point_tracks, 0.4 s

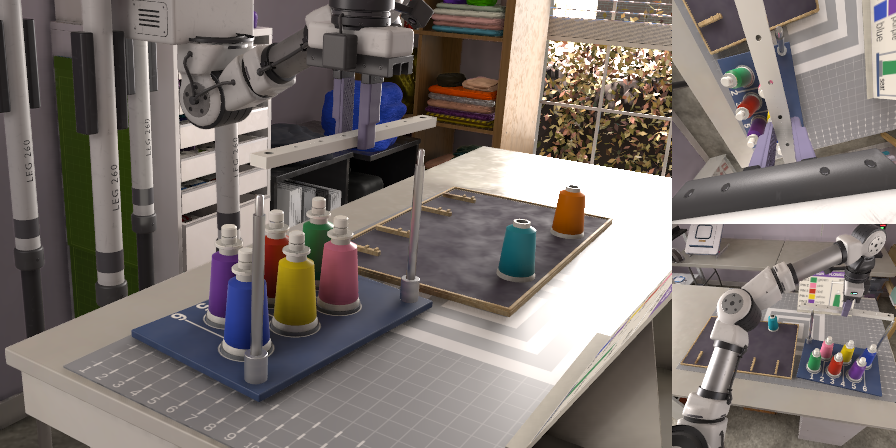R 21 -99 888, -4 95 32, 78 23 -58, 21. Base. Camera 436, 4 -95 -32
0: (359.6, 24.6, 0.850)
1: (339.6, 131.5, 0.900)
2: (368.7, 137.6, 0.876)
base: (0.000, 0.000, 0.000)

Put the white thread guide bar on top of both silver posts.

0: (352.3, 34.4, 0.819)
1: (340.1, 146.3, 0.863)
2: (354.7, 149.5, 0.851)
